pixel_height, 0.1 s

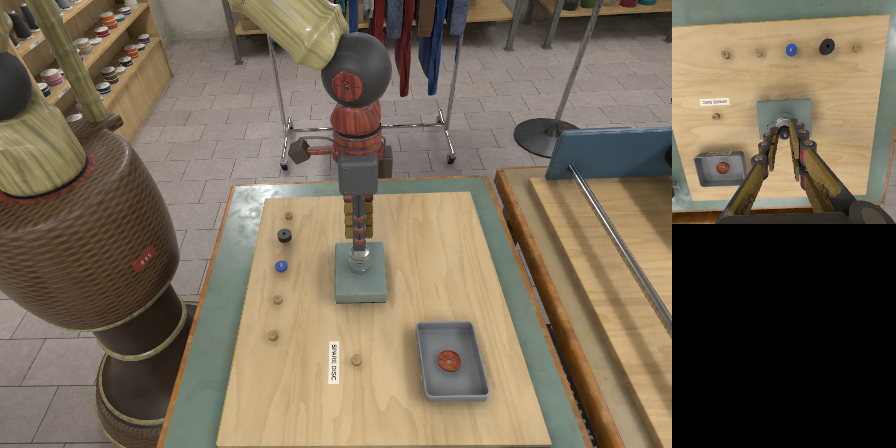R 9 499 470, -1 100 0, 2 0 100, 17. Camera 623, -4 71 71, 100 6 0

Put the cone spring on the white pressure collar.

R358237115500500500497
